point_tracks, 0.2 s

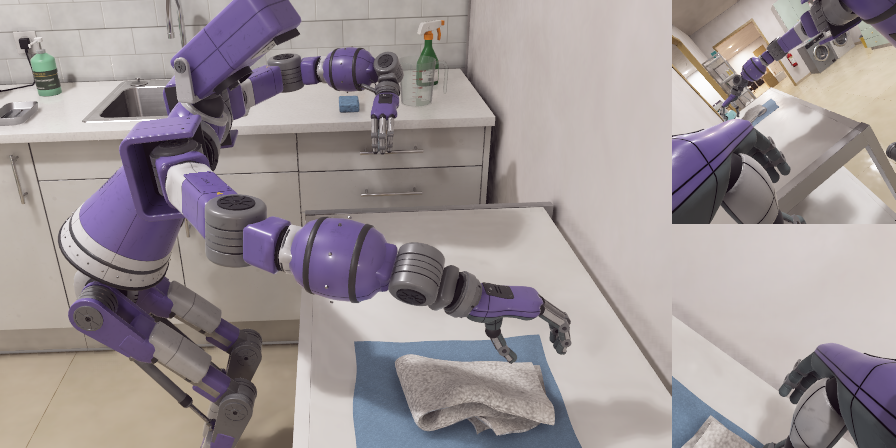R 290 181 1004, 44 82 38, 90 -40 -18, 53, tips 15 13 124, 21 81 125, 4 81 125, -12 82 121. L 109 -193 1716, 0 98 20, 13 -20 97, 45, tips 15 -17 124, 21 -77 125, 4 -77 125, -12 -77 121. Camera 712, -3 -89 -45
0: (503.7, 281.6, 0.958)
1: (508.0, 354.2, 1.010)
2: (555.0, 336.2, 0.997)
3: (0.015, 0.013, 0.124)
4: (0.021, 0.081, 0.125)
5: (0.004, 0.081, 0.125)
6: (-0.012, 0.082, 0.121)
10: (378.9, 98.1, 1.691)
11: (378.9, 145.3, 1.747)
12: (377.2, 147.6, 1.684)
13: (0.015, -0.017, 0.124)
14: (0.021, -0.077, 0.125)
15: (0.004, -0.077, 0.125)
16: (-0.012, -0.077, 0.121)

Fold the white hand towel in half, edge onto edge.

0: (472.7, 277.9, 0.953)
1: (471.8, 351.3, 1.007)
2: (520.9, 335.5, 0.995)
3: (0.015, 0.012, 0.124)
4: (0.021, 0.082, 0.125)
5: (0.004, 0.082, 0.125)
6: (-0.012, 0.083, 0.121)
10: (378.9, 98.1, 1.691)
11: (378.9, 145.2, 1.747)
12: (377.2, 147.6, 1.684)
